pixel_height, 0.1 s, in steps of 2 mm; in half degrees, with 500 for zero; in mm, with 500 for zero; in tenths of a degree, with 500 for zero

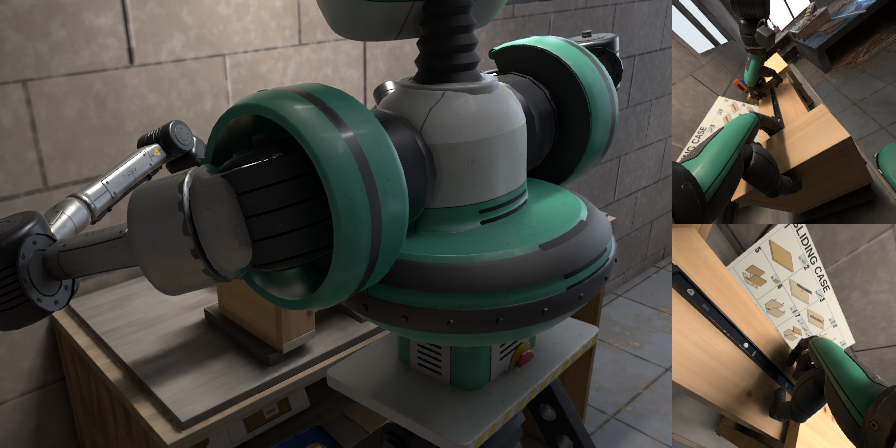R 48 423 1155, 23 95 19, -69 2 72, 22, tips 17 21 106, 17 72 107, 6 43 73, -10 40 65, -22 40 58. L -135 415 981, 15 98 11, -71 18 -68, 63, tips 14 -5 124, 23 -83 126, 6 -83 126, -10 -42 56, -22 -42 51. Base. Camera 1454, -1 38 92, 100 3 0

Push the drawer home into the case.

R366194516500500500499t500500500i500501501m500500501r500500501l500500501 L260228521502500498485t504456491i498521497m499520495r500500500l501500500 B500500500
